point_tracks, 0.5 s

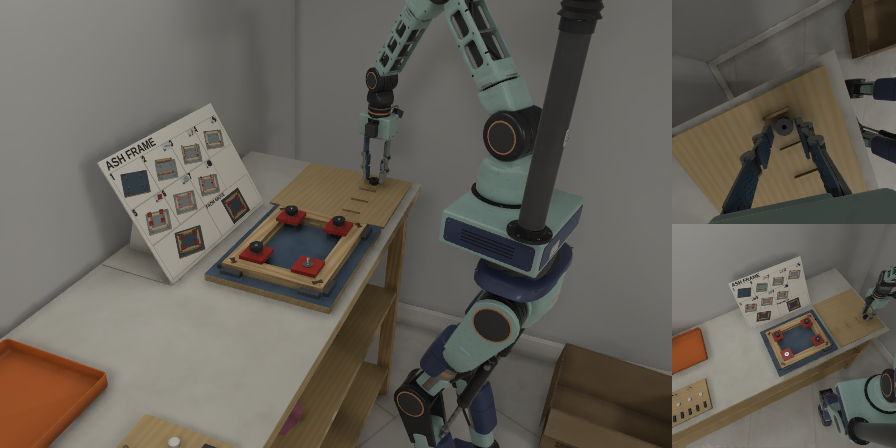R 112 -148 1726, -4 86 51, 86 29 -43, 40. Base. Camera 772, 4 -86 -50
0: (376.5, 133.7, 1.664)
1: (364.5, 169.6, 1.738)
2: (382.7, 174.8, 1.713)
base: (0.000, 0.000, 0.000)

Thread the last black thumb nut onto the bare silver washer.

0: (376.6, 136.9, 1.670)
1: (367.4, 173.4, 1.740)
2: (379.7, 177.0, 1.722)
